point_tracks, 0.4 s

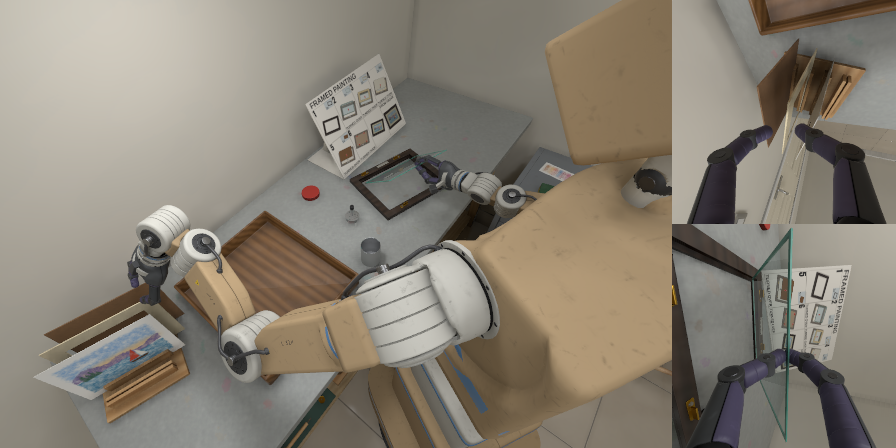R 267 -188 1063, -58 -39 71, -21 -78 -59, 0, tips 0 -5 144, 0 6 146. L -437 149 734, -54 60 59, 60 77 -22, 25, tips 0 21 146, 0 -21 146. Base. Camera 872, -7 -62 -78
0: (448.4, 175.6, 0.977)
1: (417.9, 167.6, 1.069)
2: (417.6, 162.1, 1.057)
3: (0.000, -0.005, 0.144)
4: (0.000, 0.006, 0.146)
10: (150.2, 261.3, 0.662)
11: (143.9, 298.0, 0.729)
12: (134.4, 281.5, 0.739)
13: (0.000, 0.021, 0.146)
14: (0.000, -0.021, 0.146)
base: (0.000, 0.000, 0.000)

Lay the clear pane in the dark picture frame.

0: (448.4, 175.7, 0.977)
1: (417.9, 167.6, 1.069)
2: (417.5, 162.1, 1.057)
3: (0.000, 0.018, 0.130)
4: (0.000, -0.037, 0.111)
10: (108.5, 262.8, 0.645)
11: (105.2, 307.7, 0.698)
12: (100.3, 290.8, 0.718)
